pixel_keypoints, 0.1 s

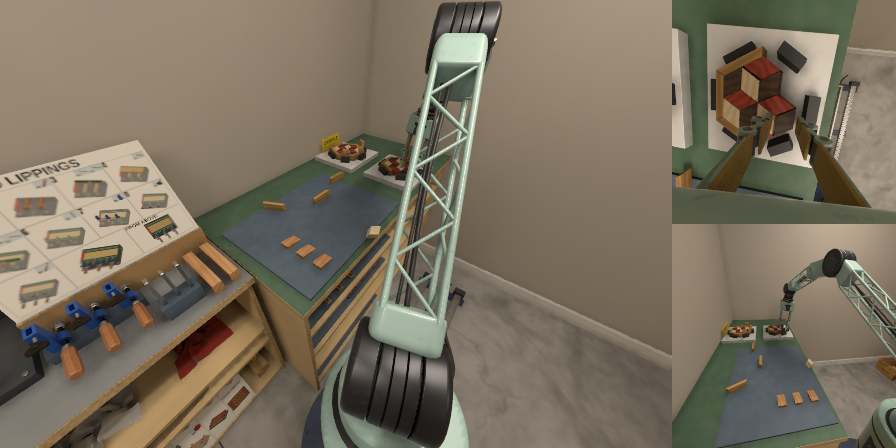R 369 -298 1134, -9 70 71, 77 50 -39, 47. Base. Head -52 41. Camera 601, 0 -75 -66

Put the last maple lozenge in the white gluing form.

R579377503 B500500500
